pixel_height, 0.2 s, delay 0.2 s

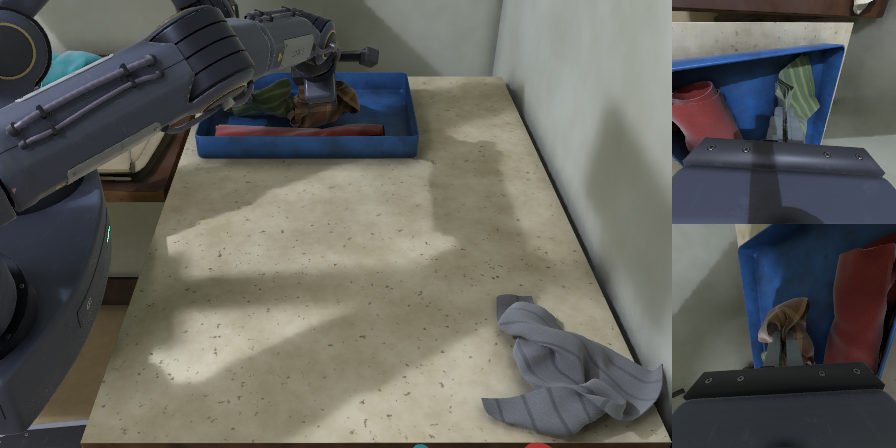R -13 533 1130, 14 71 69, 6 69 -73, 6. L -163 547 1152, 15 83 54, 11 -56 82, 4. Base. Camera 611, 0 59 81, 100 0 0

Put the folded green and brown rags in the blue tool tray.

R330099064494501499499 L246105043484500502501
